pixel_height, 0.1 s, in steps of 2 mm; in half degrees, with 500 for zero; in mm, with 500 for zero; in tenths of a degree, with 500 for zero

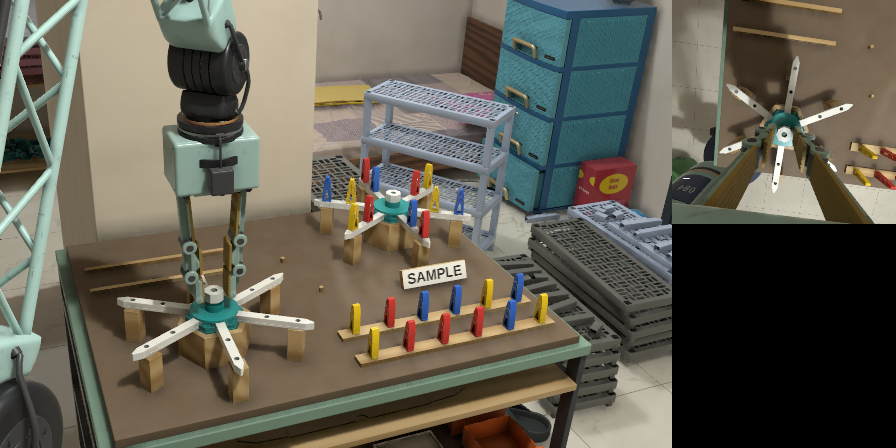R -154 632 1049, 0 100 0, 92 1 38, 36. Base. Camera 1538, 2 45 89, 100 -5 0

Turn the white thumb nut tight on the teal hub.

R212282452500460500500 B500500500
